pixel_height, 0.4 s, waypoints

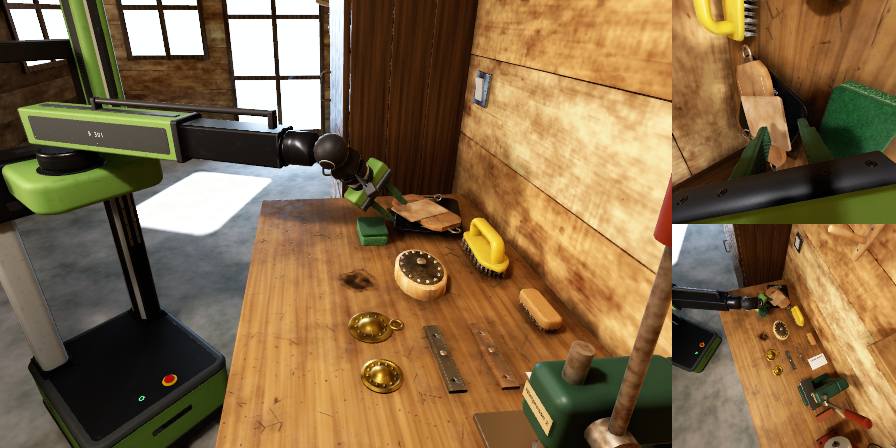R 148 431 925, 62 69 38, -58 73 -37, 40. Camera 495, 0 46 89, 100 0 0

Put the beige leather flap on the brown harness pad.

R379191111515500478500
